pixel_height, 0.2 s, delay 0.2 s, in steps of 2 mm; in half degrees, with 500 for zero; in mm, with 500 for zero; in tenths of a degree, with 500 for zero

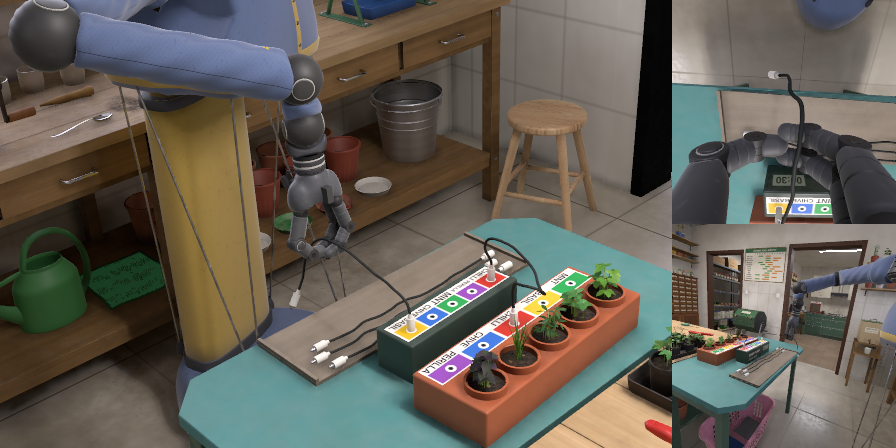R -88 951 1638, 7 99 -8, 76 0 65, 0, tips 0 -7 157, 15 2 159, -15 2 159. Base. Camera 1878, -3 47 88, 100 7 0

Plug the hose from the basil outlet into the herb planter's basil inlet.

R325280433498500498500t500503498i500497498m500497497 B500500500
